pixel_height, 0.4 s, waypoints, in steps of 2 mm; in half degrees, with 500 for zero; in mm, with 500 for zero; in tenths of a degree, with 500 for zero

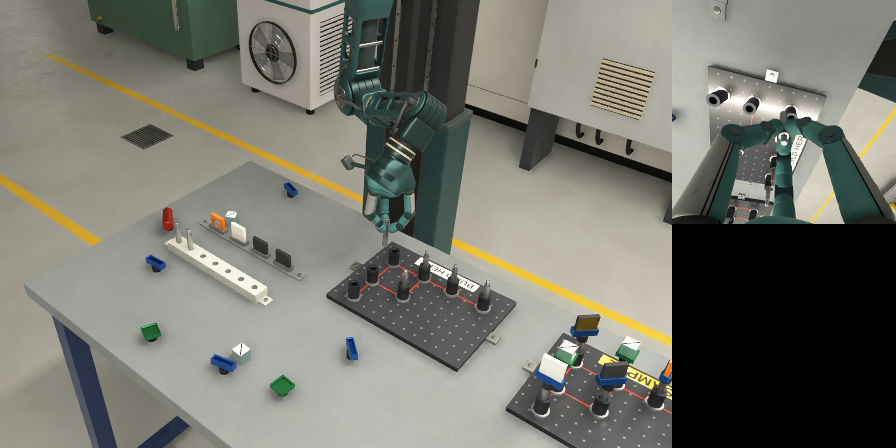R 118 803 1109, -1 100 -1, 82 2 58, 5, tips 0 -10 151, 9 5 152, -11 6 152. Base. Camera 1768, 1 59 81, 100 -2 0

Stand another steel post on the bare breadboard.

R396226479501500499513t500522487i472484478m528483478 B500500499
